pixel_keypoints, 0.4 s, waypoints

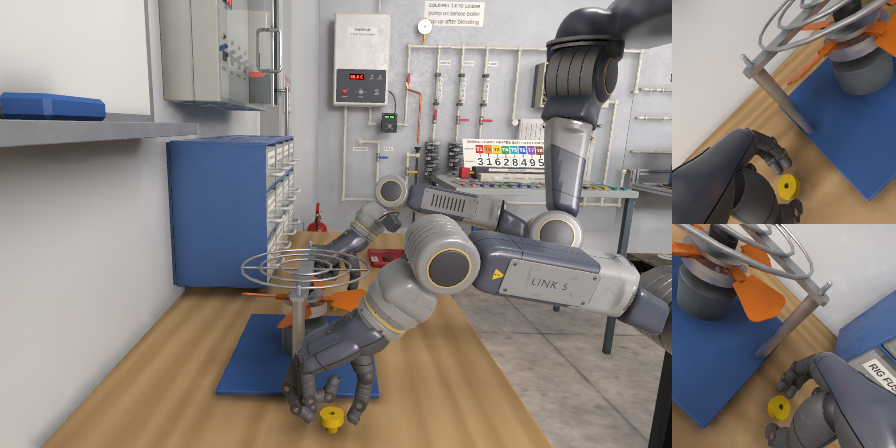R -3 147 922, -2 98 21, -99 1 -16, 38, tips 15 20 124, 23 73 125, 6 73 125, -10 40 66, -22 39 60. L -6 223 557, -2 98 21, 98 6 -18, 38, tips 15 -20 124, 24 -73 125, 6 -73 125, -10 -40 66, -21 -39 59. Base. Camera 359, 2 -98 -21

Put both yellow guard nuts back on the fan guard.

R499524500505610497491611503t501519496i500487498m500487498r500500498l501500498 L497640501507782506483777497t500492500i500511500m500509499r500500501l501500501 B500500500
